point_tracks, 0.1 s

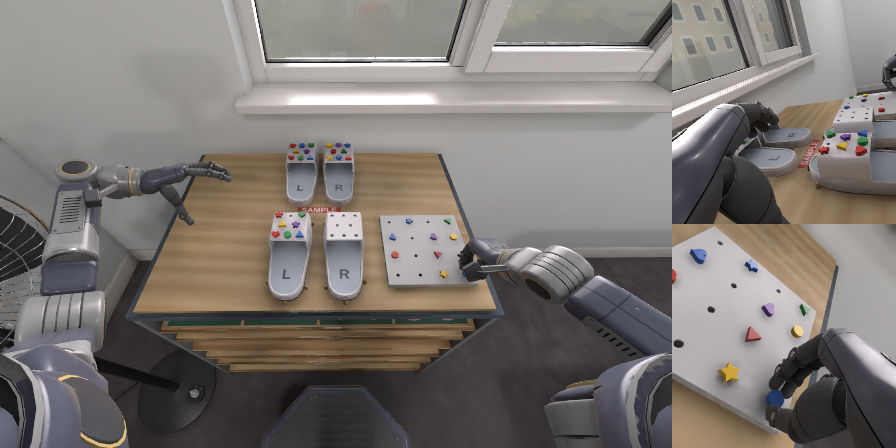R 316 111 640, 0 60 80, -1 -80 60, 12, tips 14 31 125, 24 58 125, 7 58 126, -10 41 62, -21 39 56. L -298 -56 634, 65 53 55, -67 73 9, 96, tips 15 23 117, 21 -116 118, 4 -117 119, -12 -117 115, -28 -114 95. Base. Head 0 52. Camera 622, 0 -61 -79
0: (490.6, 242.0, 0.544)
1: (469.6, 275.8, 0.630)
2: (465.4, 263.6, 0.650)
3: (0.014, 0.031, 0.125)
4: (0.024, 0.058, 0.125)
5: (0.007, 0.058, 0.126)
6: (-0.010, 0.041, 0.062)
7: (-0.021, 0.039, 0.056)
10: (157.4, 166.8, 0.568)
11: (193.5, 217.4, 0.640)
12: (224.4, 181.0, 0.629)
13: (0.015, 0.023, 0.117)
14: (0.021, -0.116, 0.118)
15: (0.004, -0.117, 0.119)
16: (-0.012, -0.117, 0.115)
17: (-0.028, -0.114, 0.095)
base: (0.000, 0.000, 0.000)
head: (-0.003, 0.906)

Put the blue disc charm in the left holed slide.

0: (490.5, 242.0, 0.545)
1: (468.7, 273.5, 0.634)
2: (466.1, 265.8, 0.646)
3: (0.014, 0.036, 0.123)
4: (0.024, 0.056, 0.125)
5: (0.007, 0.055, 0.125)
10: (157.4, 166.8, 0.568)
11: (193.5, 217.3, 0.640)
12: (224.3, 181.1, 0.629)
14: (0.021, -0.117, 0.117)
